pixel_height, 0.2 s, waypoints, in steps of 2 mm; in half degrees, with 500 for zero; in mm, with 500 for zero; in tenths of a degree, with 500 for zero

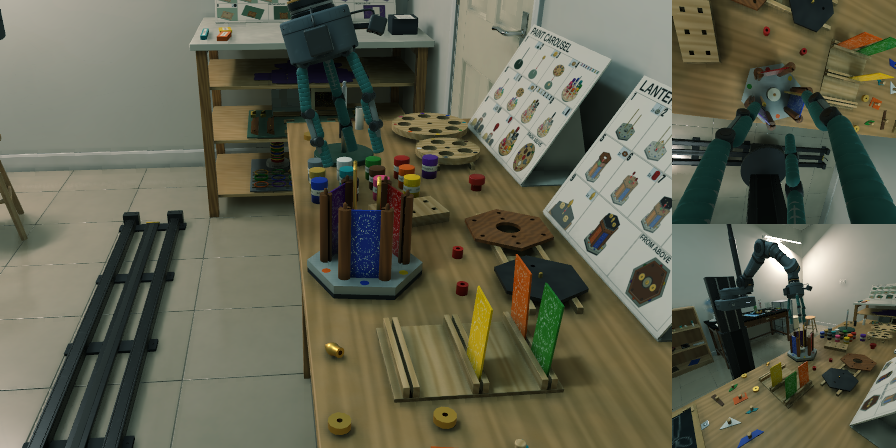R 24 329 944, 28 95 -15, 82 -32 -47, 72. Base. Camera 1360, 0 43 90, 100 0 0

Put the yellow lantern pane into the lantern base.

R369150522499489500500 B500500500
